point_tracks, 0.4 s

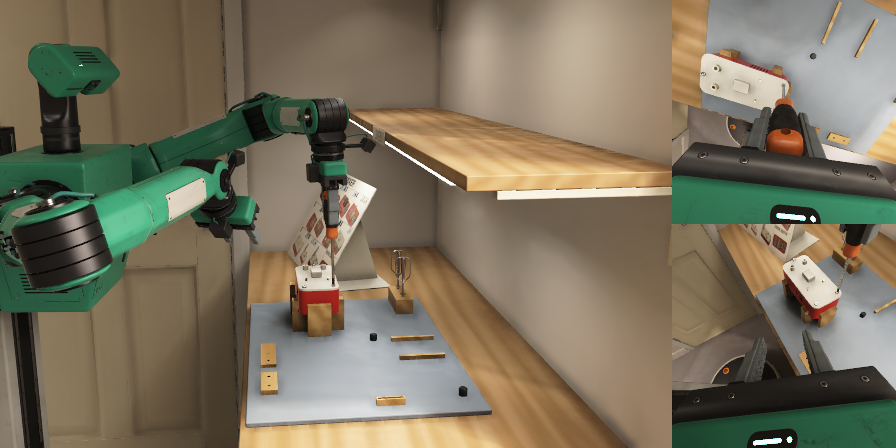R -182 24 1439, 20 47 86, 96 6 -26, 46. L -11 -15 1554, 4 97 22, 25 21 -95, 32. Base. Camera 577, -1 -98 -21
0: (219.7, 204.6, 1.336)
1: (224.7, 234.2, 1.448)
2: (256.8, 236.3, 1.430)
10: (327.6, 158.5, 1.528)
11: (333.0, 218.2, 1.530)
12: (326.9, 213.3, 1.579)
base: (0.000, 0.000, 0.000)

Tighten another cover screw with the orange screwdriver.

0: (219.8, 204.6, 1.336)
1: (224.8, 234.2, 1.448)
2: (256.8, 236.3, 1.431)
10: (327.0, 158.9, 1.529)
11: (323.8, 218.1, 1.537)
12: (335.2, 214.2, 1.572)
